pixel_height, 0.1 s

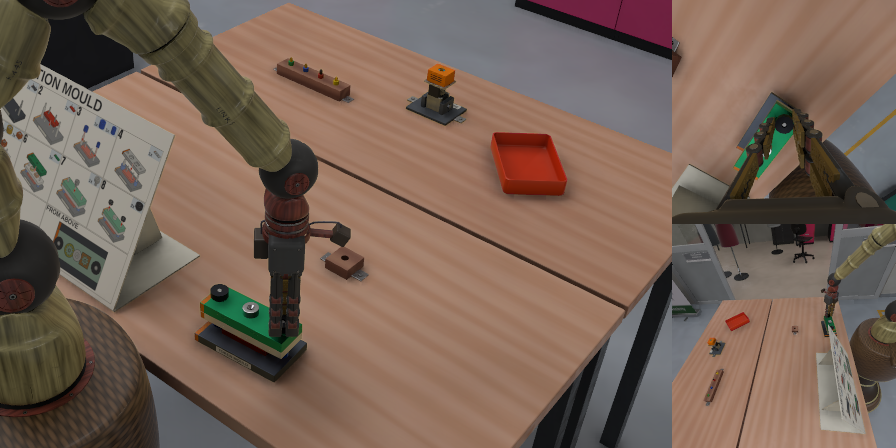R -28 1000 1069, -1 100 0, 6 0 -100, 29. Base. Camera 1100, 3 61 80, 100 -5 0

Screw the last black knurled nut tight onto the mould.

R283316100500536500496 B500500500
